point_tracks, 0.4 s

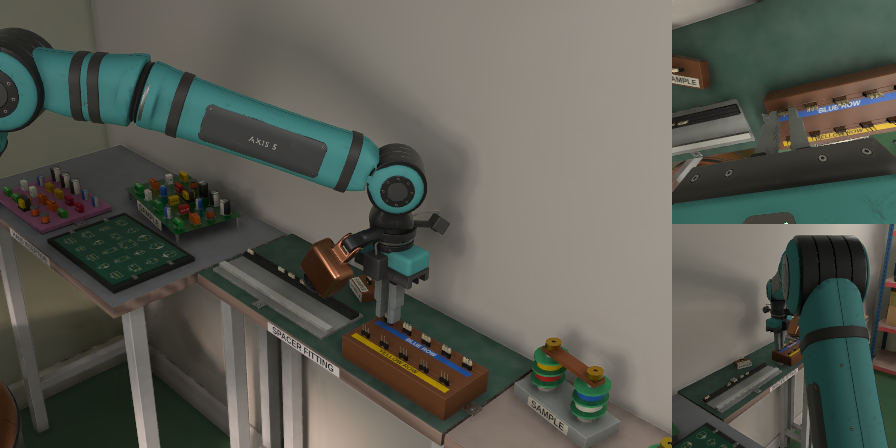R 81 135 1266, -2 89 45, 69 34 -64, 14. Base. Camera 764, 1 -89 -46
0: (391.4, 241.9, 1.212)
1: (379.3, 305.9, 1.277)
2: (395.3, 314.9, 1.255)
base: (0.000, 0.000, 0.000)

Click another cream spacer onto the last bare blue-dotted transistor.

0: (391.4, 242.8, 1.214)
1: (375.7, 305.0, 1.283)
2: (398.7, 317.9, 1.252)
